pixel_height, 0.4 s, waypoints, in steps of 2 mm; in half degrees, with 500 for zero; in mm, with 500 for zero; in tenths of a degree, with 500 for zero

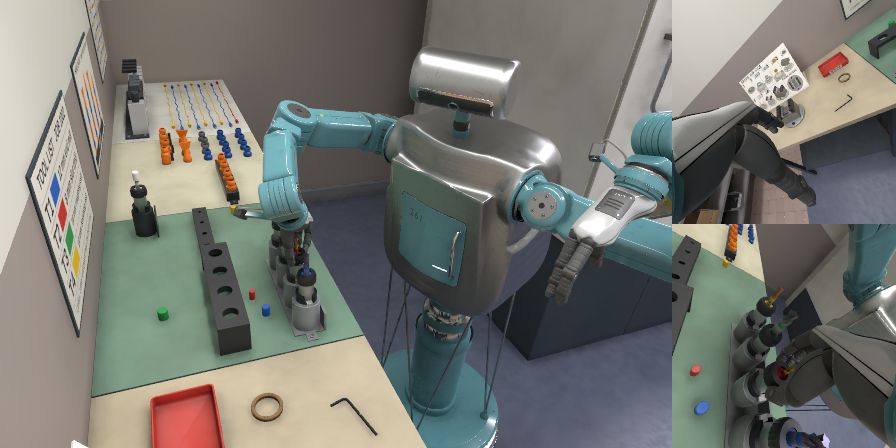R -62 615 875, 0 100 0, 32 0 95, 38, tips 15 20 124, 24 73 126, 6 73 125. L 366 422 566, 0 100 0, 77 0 63, 96, tips 15 12 123, 21 -106 124, 4 -106 125. Base. Camera 1604, 2 52 85, 100 -4 0

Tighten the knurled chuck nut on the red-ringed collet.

R295253494500518501484t501509498i500495499m500496499 L576275590 B500500500
